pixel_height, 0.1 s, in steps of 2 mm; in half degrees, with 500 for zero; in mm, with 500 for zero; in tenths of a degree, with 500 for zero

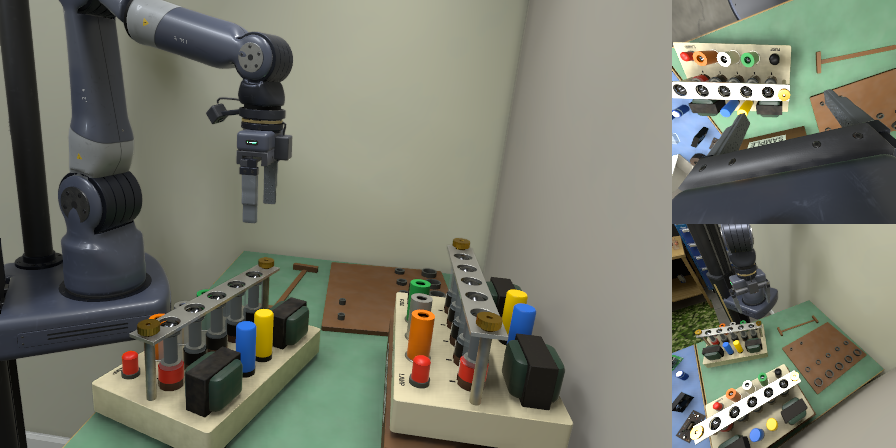R -106 210 777, 1 100 0, 12 0 99, 110. Base. Camera 1255, 2 29 96, 100 -7 0

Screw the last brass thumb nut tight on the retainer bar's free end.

R249187535500500500500 B500500500
